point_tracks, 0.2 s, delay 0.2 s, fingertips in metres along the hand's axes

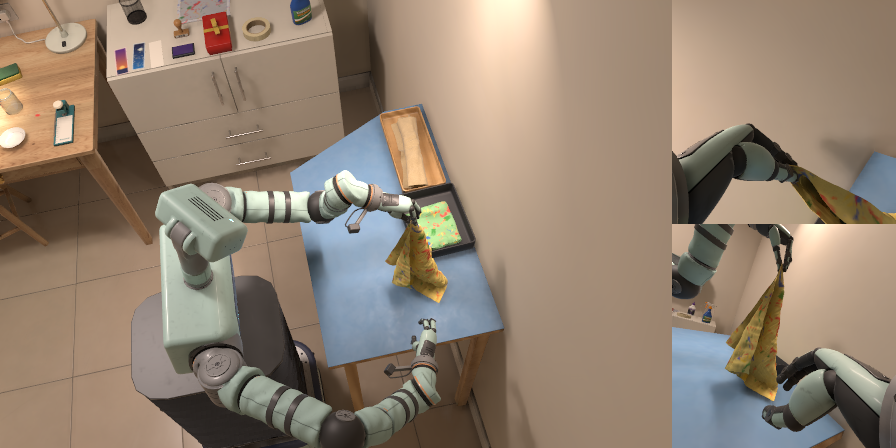R 214 277 1587, -12 -13 98, 49 -87 -5, 31, tips 13 18 104, 18 61 105, 4 61 105. L 186 -7 1493, 48 47 74, -87 23 43, 0, tips 11 -34 106, 18 -44 106, 3 -41 106. Base. Camera 1616, -9 -52 -85
0: (430.4, 345.2, 1.469)
1: (412.6, 338.7, 1.588)
2: (422.4, 321.7, 1.585)
3 thumb: (0.013, 0.018, 0.104)
4 index: (0.018, 0.061, 0.105)
5 middle: (0.004, 0.061, 0.105)
10: (391.0, 195.3, 1.404)
11: (407.7, 220.9, 1.497)
12: (415.3, 219.0, 1.489)
13 thumb: (0.011, -0.034, 0.106)
14 index: (0.018, -0.044, 0.106)
15 middle: (0.003, -0.041, 0.106)
base: (0.000, 0.000, 0.000)

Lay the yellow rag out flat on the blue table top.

0: (440.2, 346.1, 1.478)
1: (412.7, 335.3, 1.588)
2: (424.1, 319.4, 1.589)
4 index: (0.018, 0.062, 0.105)
10: (391.5, 193.0, 1.395)
11: (408.3, 219.0, 1.488)
12: (415.9, 217.1, 1.479)
13 thumb: (0.014, -0.050, 0.101)
14 index: (0.017, -0.032, 0.102)
15 middle: (0.004, -0.036, 0.103)
